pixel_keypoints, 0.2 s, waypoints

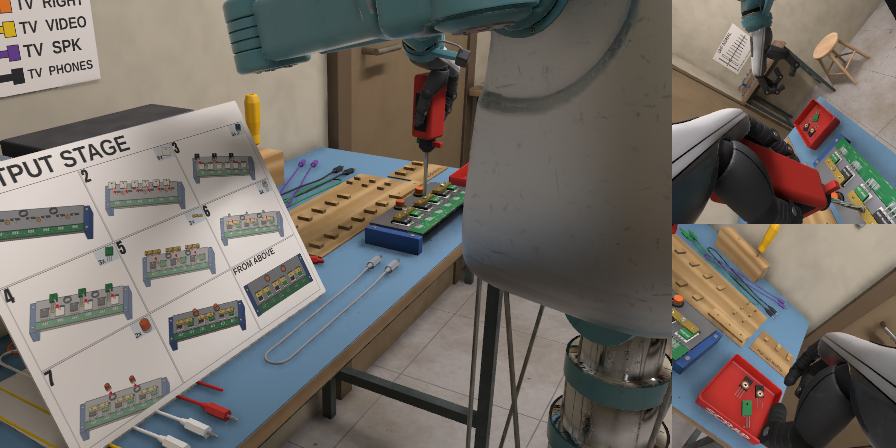R 357 -216 1321, 1 93 37, -83 -20 52, 14, tips 17 27 106, 17 68 107, 6 43 74. L 170 -188 1149, -9 84 54, -53 42 -74, 34, tips 3 -13 123, 25 -60 125, 4 -65 126. Base. Camera 453, -1 -93 -37

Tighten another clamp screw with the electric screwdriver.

R682245501684338502670336499t500500500i500500500m500500500 L609242503592348506601338497t517453486i495524488m501520490 B500499500
